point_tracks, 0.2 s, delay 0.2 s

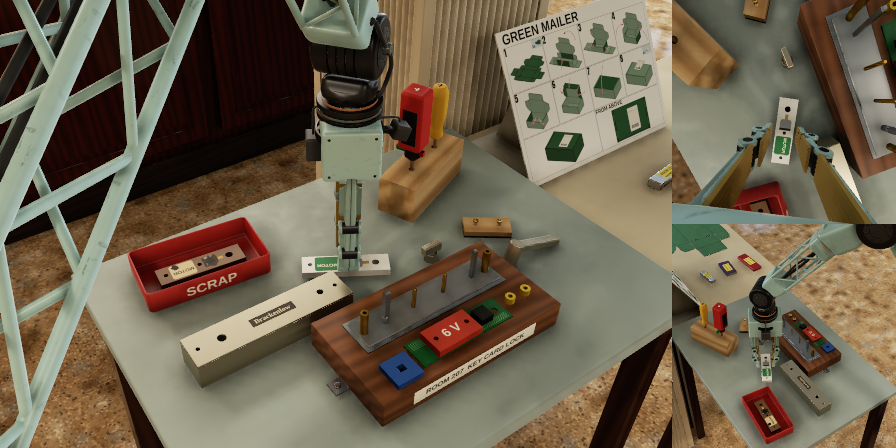R 18 33 1118, 0 78 63, 6 63 -78, 46. Base. Camera 778, 0 -78 -63
0: (347.3, 181.9, 1.043)
1: (344.8, 231.0, 1.144)
2: (347.8, 258.2, 1.093)
base: (0.000, 0.000, 0.000)

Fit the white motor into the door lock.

0: (347.1, 192.1, 1.052)
1: (344.7, 237.7, 1.157)
2: (348.1, 268.8, 1.100)
